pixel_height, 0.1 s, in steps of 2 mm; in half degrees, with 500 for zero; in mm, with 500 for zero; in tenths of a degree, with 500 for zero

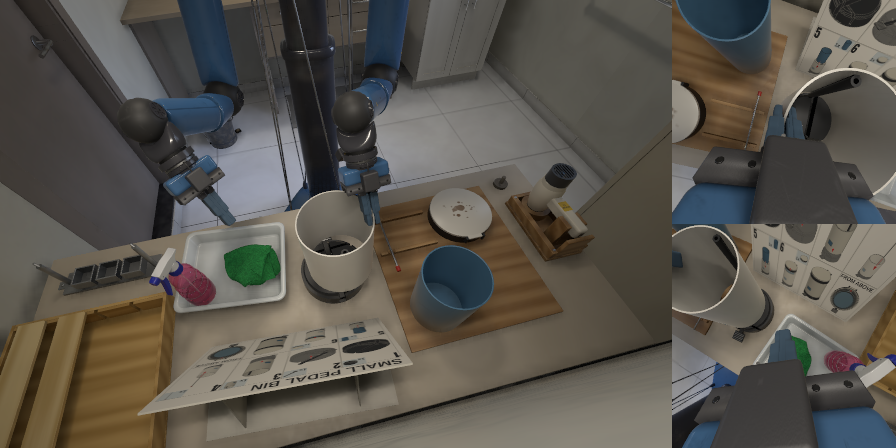R -247 498 355, 46 80 -39, -64 0 -77, 0. L 53 545 381, 17 86 -48, -95 1 -32, 6. Base. Camera 1560, -4 83 56, 100 5 0

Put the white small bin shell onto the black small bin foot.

R227217531500500500501 L365219507500500501494
